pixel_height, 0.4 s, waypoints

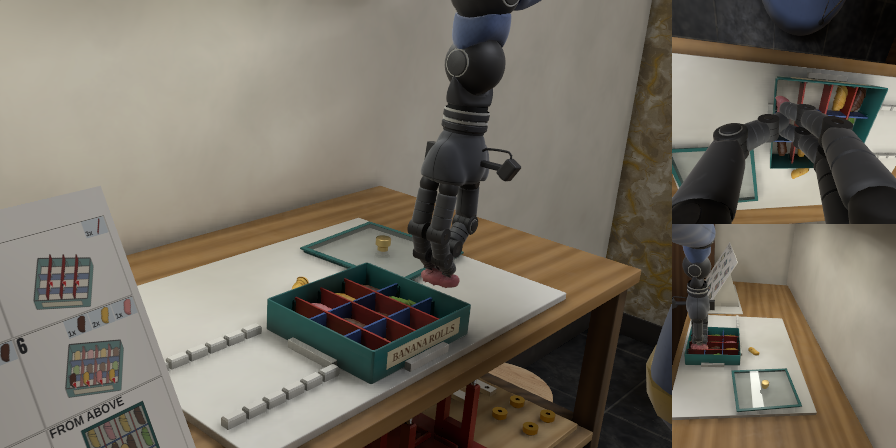R 167 421 1043, -7 99 -8, -66 -11 -74, 0, tips 0 -4 175, 15 3 178, -15 3 177. Base. Camera 533, 2 34 94, 100 -5 0

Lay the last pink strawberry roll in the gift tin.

R420281101500501500500t500510495i500491496m500492496 B500500500
